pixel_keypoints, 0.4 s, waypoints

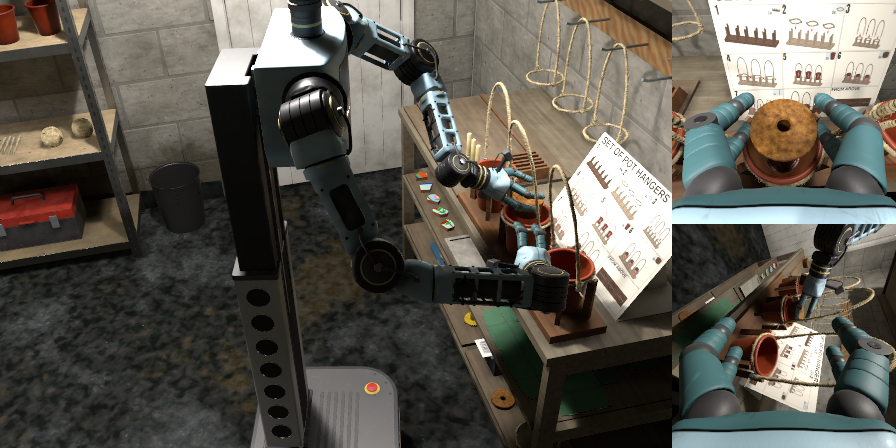R 383 63 1435, 4 -24 97, 13 -96 -24, 100, tips 19 -58 131, 19 58 131, -19 58 131, -19 -58 131. L 482 -77 1726, 92 24 32, 13 58 -80, 61, tips 19 39 131, 19 -38 131, -19 -42 131, -19 42 131. Base. Camera 1931, -7 -81 -59

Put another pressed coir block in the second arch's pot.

R696570500677586501688500499t500500500i500500500m500499500r500501500 L651448511697481509684452512t500500500i500500500m500543489r500457489
